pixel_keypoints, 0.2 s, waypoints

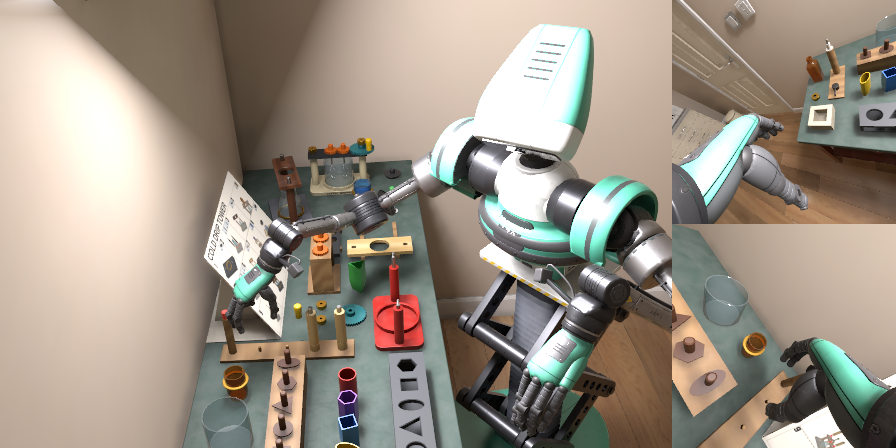R -184 223 1670, 9 83 55, -90 30 -30, 67, tips 15 6 124, 23 88 125, 6 88 125, -10 40 66, -22 39 59. L 340 293 1189, 8 84 54, 79 -38 48, 96, tips 15 12 123, 21 -106 124, 4 -106 125, -12 -107 122, -28 -104 102. Base. Camera 1226, -8 -84 -54

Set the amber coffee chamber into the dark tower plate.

R401609482429661484390682481t500500500i500500500m500500500r500500500l500500500 L710682500726737500680790500 B500500500
